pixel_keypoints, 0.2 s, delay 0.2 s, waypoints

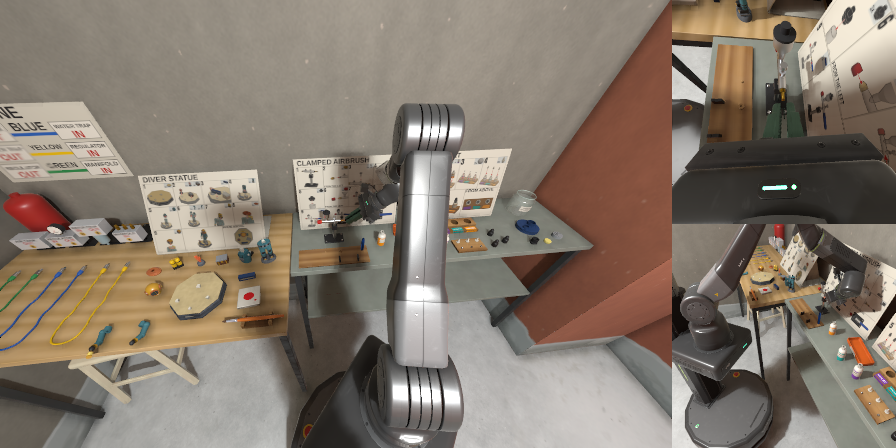R 52 -18 879, -72 47 52, -11 -81 58, 7. Base. Head 36 42. Camera 681, 0 -74 -67

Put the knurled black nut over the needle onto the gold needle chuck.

R536468501513498497511486505 B500500500
